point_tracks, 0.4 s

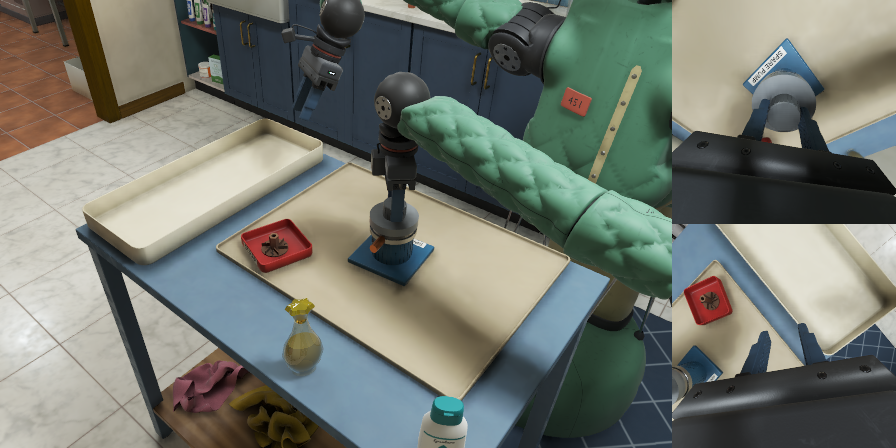R -72 -244 1186, -41 81 42, -37 -57 74, 39. L 107 -31 1009, 1 79 61, 3 61 -79, 40. Camera 715, -1 -79 -61
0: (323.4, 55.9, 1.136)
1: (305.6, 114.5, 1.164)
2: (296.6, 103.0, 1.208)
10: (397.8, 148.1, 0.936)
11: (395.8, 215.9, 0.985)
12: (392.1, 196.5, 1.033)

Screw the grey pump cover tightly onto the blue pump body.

0: (323.3, 56.0, 1.136)
1: (305.5, 114.6, 1.164)
2: (296.5, 103.1, 1.208)
10: (397.8, 147.7, 0.935)
11: (395.5, 218.7, 0.977)
12: (391.7, 193.0, 1.040)
